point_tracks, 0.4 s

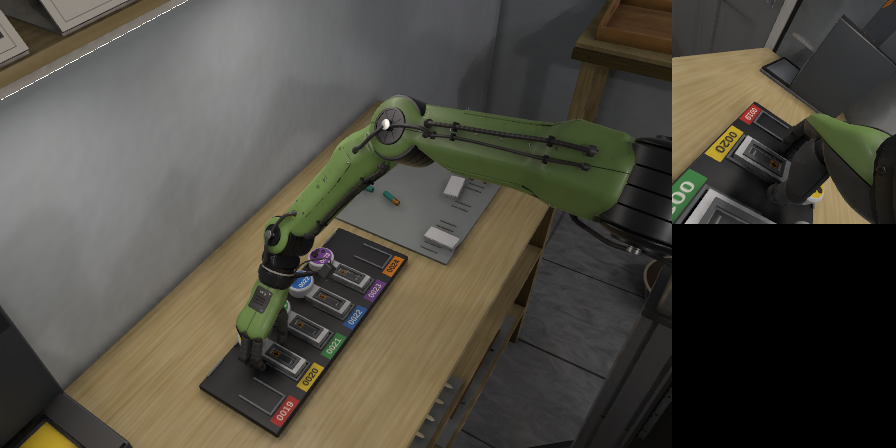R -121 228 1045, 4 73 68, -58 57 -58, 49, tips 16 15 125, 24 80 126, 7 78 126, -10 41 61. Base. Camera 918, -5 -72 -70
0: (260.4, 307.1, 0.963)
1: (280.5, 335.5, 1.065)
2: (256.3, 362.0, 1.025)
3: (0.016, 0.015, 0.125)
4: (0.024, 0.080, 0.126)
5: (0.007, 0.078, 0.126)
6: (-0.010, 0.041, 0.061)
base: (0.000, 0.000, 0.000)

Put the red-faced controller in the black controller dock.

0: (251.9, 298.5, 0.951)
1: (274.6, 328.8, 1.051)
2: (251.8, 355.2, 1.012)
3: (0.015, 0.016, 0.125)
4: (0.024, 0.077, 0.126)
6: (-0.010, 0.041, 0.065)
